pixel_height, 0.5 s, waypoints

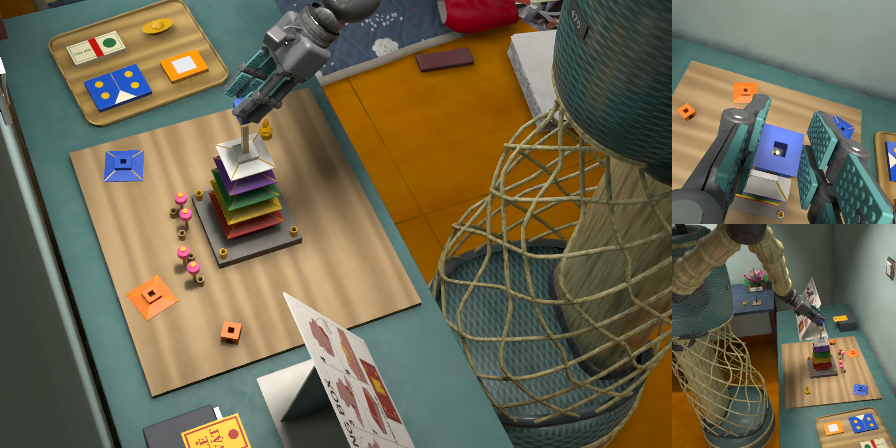R -59 1129 966, -63 73 -27, -39 1 92, 33. Camera 1478, 6 83 55, 100 -7 0

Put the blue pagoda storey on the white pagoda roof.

R243104335500500500497
